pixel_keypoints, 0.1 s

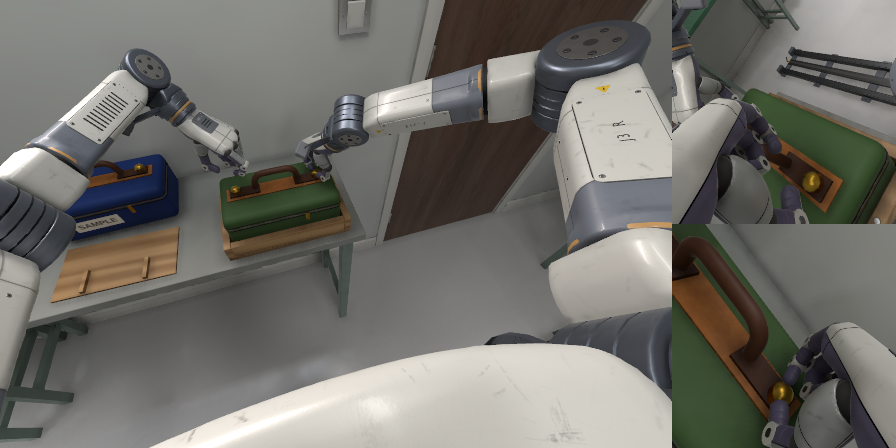R -51 -128 702, 0 60 80, -65 -61 46, 8, tips 18 30 107, 18 62 109, 7 43 68, -9 40 61, -21 40 54. L -243 -112 618, 1 59 81, -97 -18 14, 20, tips 17 -22 106, 17 -71 108, 6 -44 74, -10 -40 66, -22 -39 59. Base. Camera 633, 0 -59 -81

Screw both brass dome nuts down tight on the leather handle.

R476365500482428502477422499t500515493i504483490m500500497r500500497l500500498 L372355501384423501402427500t500500500i500500500m500500500r500500500l500501500 B500500500
